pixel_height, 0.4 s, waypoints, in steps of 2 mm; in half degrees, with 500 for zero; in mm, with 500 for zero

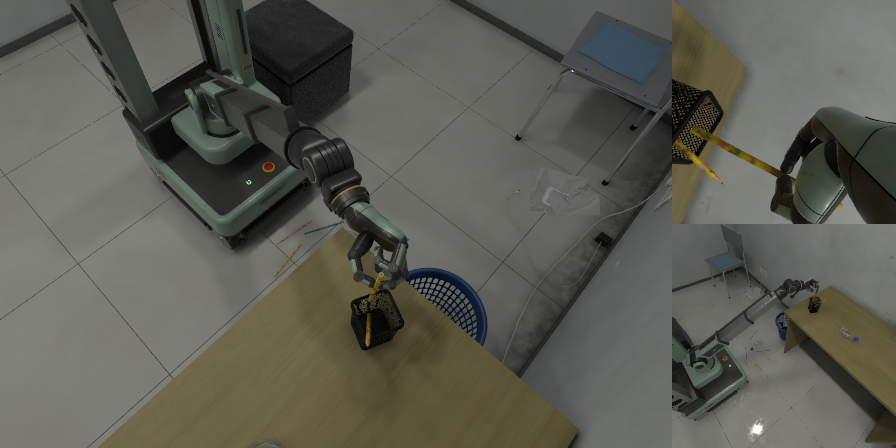R 87 663 250, -14 22 -97, 99 -3 -15, 0, tips 18 36 106, 19 54 108, 7 44 66, -10 42 59. Camera 1624, 3 87 49, 100 -3 0

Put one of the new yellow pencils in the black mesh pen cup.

R370309444515500492501t500502499i501496498m500500501r500500501
